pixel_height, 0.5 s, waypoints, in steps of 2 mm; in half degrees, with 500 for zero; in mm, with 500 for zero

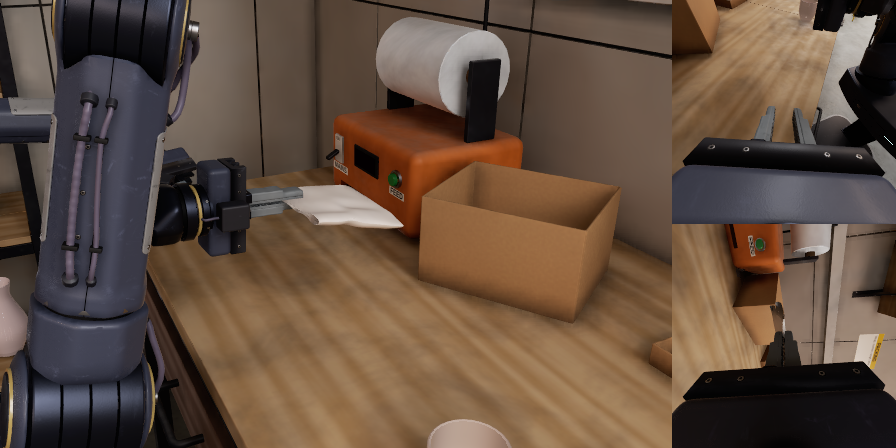R -59 321 830, 87 7 50, 6 -100 4, 2. L -227 406 967, 59 53 -61, -72 0 -70, 25. Camera 1383, 0 40 92, 100 0 0

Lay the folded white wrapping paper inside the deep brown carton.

R431142558483472520498 L188217489
